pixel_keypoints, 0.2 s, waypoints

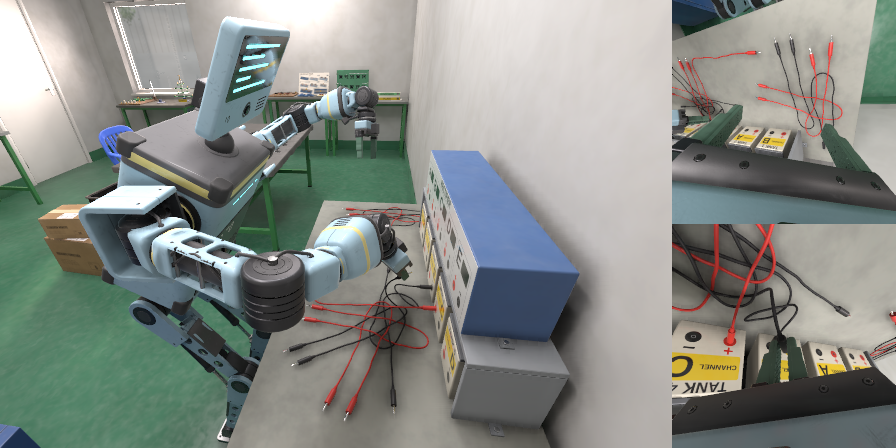R 181 136 848, 47 60 65, -48 -44 76, 11. L 118 -261 1177, 2 98 18, 50 -17 85, 110. Base. Camera 1444, -3 -86 -51

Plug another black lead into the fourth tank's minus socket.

R540558461563604447560597442 L530348500
